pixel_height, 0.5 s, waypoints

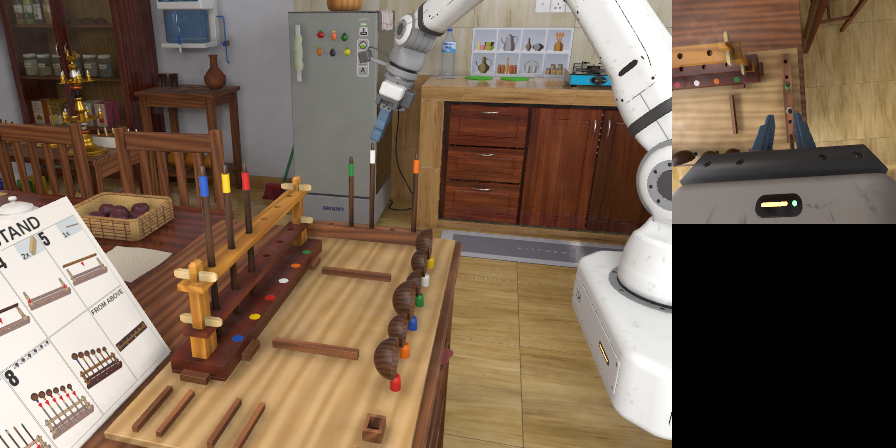R 90 272 1245, -33 94 8, 27 1 96, 26. Base. Camera 542, 0 36 93, 100 1 0

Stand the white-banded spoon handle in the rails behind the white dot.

R379135263501500500500 B500500500
